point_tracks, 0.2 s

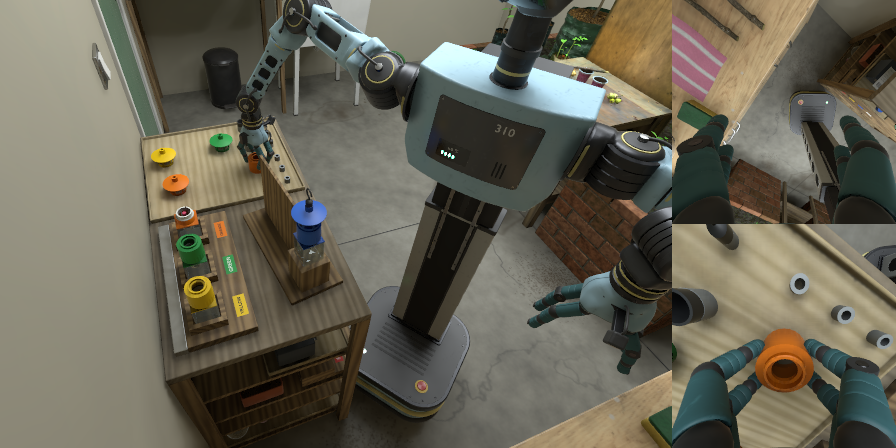R -261 -212 1319, -5 68 74, 80 47 -38, 39, tips 19 -27 130, 19 28 131, -19 28 131, -19 -27 131. L 382 171 625, -5 67 74, -84 -43 33, 112, tips 19 66 131, 19 -66 131, -19 -66 131, -19 66 131. Base. Camera 1708, 5 -67 -74
0: (252.1, 127.6, 1.231)
1: (249.3, 155.0, 1.330)
2: (262.3, 162.4, 1.308)
3: (0.019, -0.027, 0.130)
4: (0.019, 0.028, 0.131)
5: (-0.019, 0.028, 0.131)
6: (-0.019, -0.027, 0.131)
10: (625.0, 290.7, 0.536)
11: (537.3, 311.9, 0.646)
12: (625.7, 355.8, 0.603)
13: (0.019, 0.066, 0.131)
14: (0.019, -0.066, 0.131)
15: (-0.019, -0.066, 0.131)
16: (-0.019, 0.066, 0.131)
base: (0.000, 0.000, 0.000)

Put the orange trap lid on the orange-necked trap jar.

0: (247.4, 124.8, 1.198)
1: (245.3, 154.9, 1.291)
2: (257.2, 158.9, 1.281)
3: (0.018, -0.015, 0.127)
4: (0.019, 0.007, 0.125)
5: (-0.019, 0.007, 0.125)
6: (-0.019, -0.006, 0.125)
10: (625.2, 291.0, 0.536)
11: (537.5, 312.0, 0.646)
12: (625.9, 356.0, 0.603)
